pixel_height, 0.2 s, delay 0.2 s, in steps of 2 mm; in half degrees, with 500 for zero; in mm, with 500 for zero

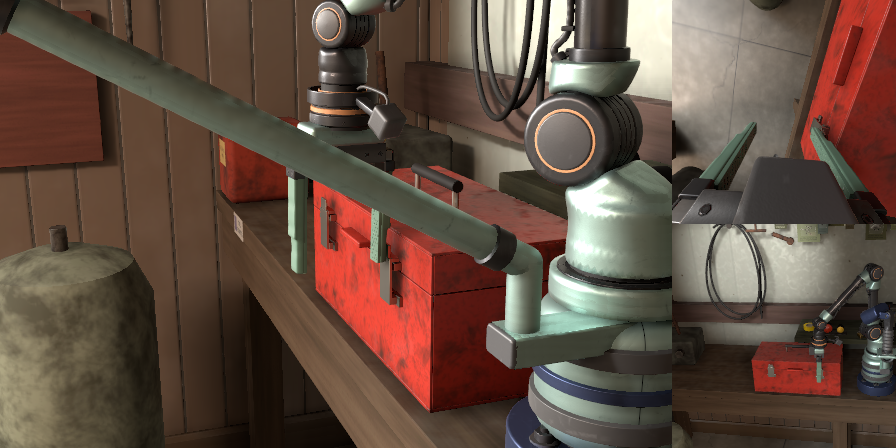R 0 257 840, -3 100 3, 91 2 42, 79. Camera 1096, 0 26 97, 100 2 0

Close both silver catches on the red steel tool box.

R331255420499497498501
